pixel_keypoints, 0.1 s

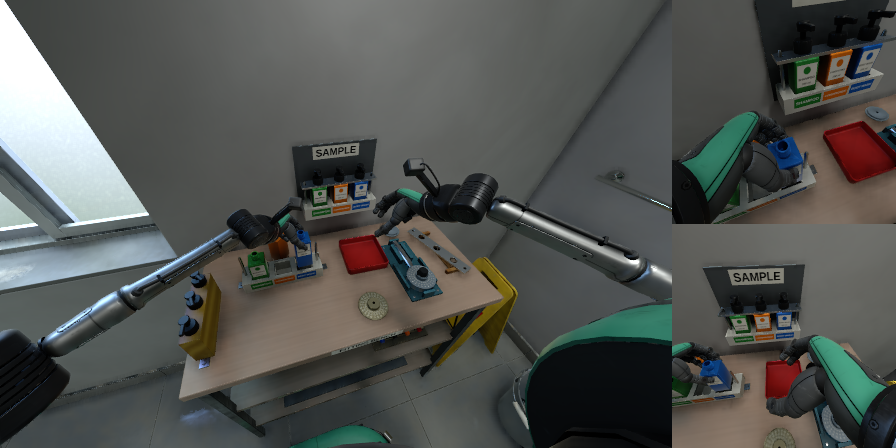R 105 -6 541, -58 56 60, 15 -64 75, 61, tips 15 8 124, 24 85 125, 6 85 125, -10 41 66, -22 39 60. L -97 44 644, 48 56 68, 28 64 -72, 41, tips 15 -17 124, 21 -73 125, 4 -73 125, -12 -73 122, -28 -70 109. Base. Camera 600, 1 -76 -65

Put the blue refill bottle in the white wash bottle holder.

R582447500542513495542478505t500500500i500500500m500500500r500500500l500500500 L438486502467530511465514494t501483497i500508499m500505499r500503499l500500500 B500500500
